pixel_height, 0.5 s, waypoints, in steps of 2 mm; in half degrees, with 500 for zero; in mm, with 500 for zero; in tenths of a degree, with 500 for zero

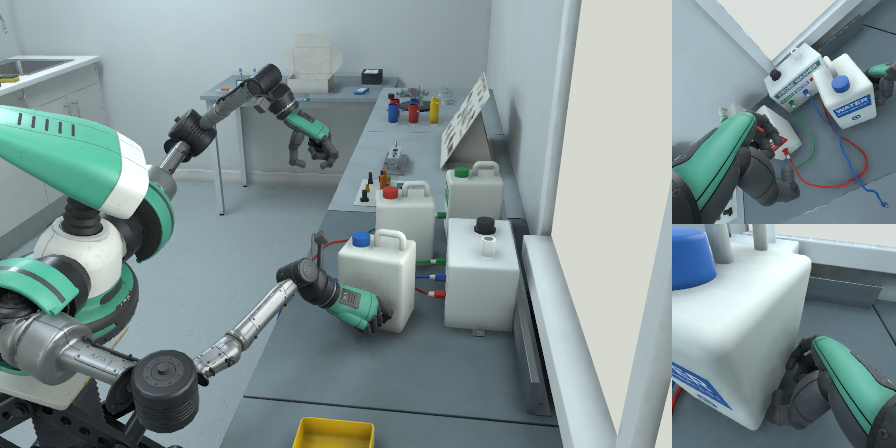R 46 725 1110, 14 85 51, 96 0 -26, 19, tips 20 23 106, 17 70 107, 7 44 74, -9 40 66, -21 40 59. L -63 473 1344, -1 100 3, -99 -1 15, 18, tips 17 -24 106, 17 -70 108, 6 -43 74, -10 -40 66, -21 -39 59. Base. Camera 1600, -1 41 91, 100 2 0

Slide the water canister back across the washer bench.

R361312436499502500501t500498501i501496501m500500501r500500500l500500499 L312168563500500500501t500500500i500499500m500500500r500499500l500500500 B500500500
